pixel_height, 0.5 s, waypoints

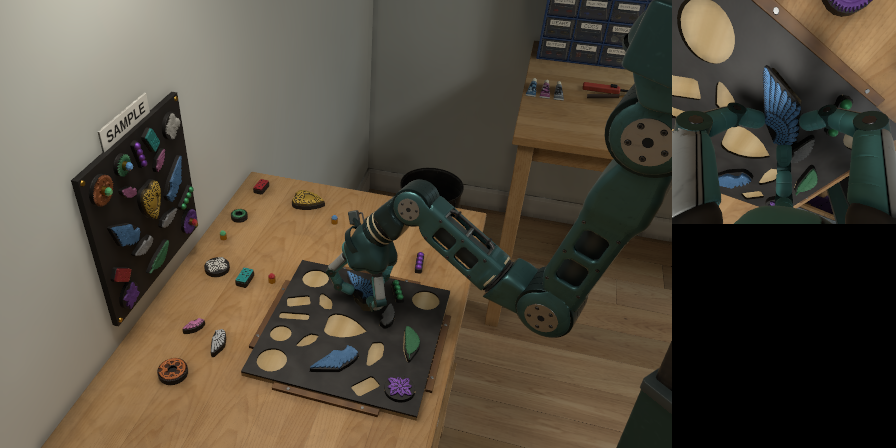R 56 878 923, -3 100 1, 97 3 -22, 40, tips 0 -32 137, 24 14 136, -21 12 135. Base. Camera 906, 0 61 79, 100 0 0

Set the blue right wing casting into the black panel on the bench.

R367302013502503497485t500506498i492492494m502498499 B500500500
